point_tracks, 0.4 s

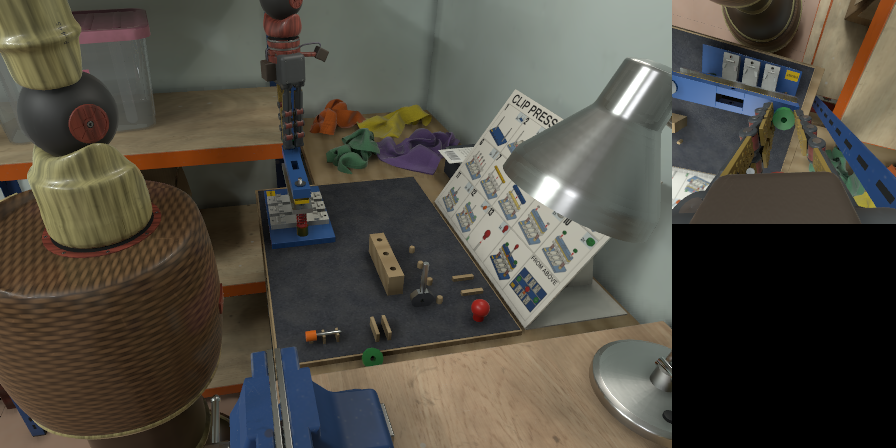R -102 -193 1061, 0 84 54, -47 -48 74, 29. Camera 551, 0 -84 -55
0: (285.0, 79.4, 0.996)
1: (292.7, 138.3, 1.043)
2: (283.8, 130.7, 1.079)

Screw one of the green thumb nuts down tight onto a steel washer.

0: (284.8, 81.7, 0.998)
1: (291.8, 139.6, 1.049)
2: (284.4, 133.3, 1.078)
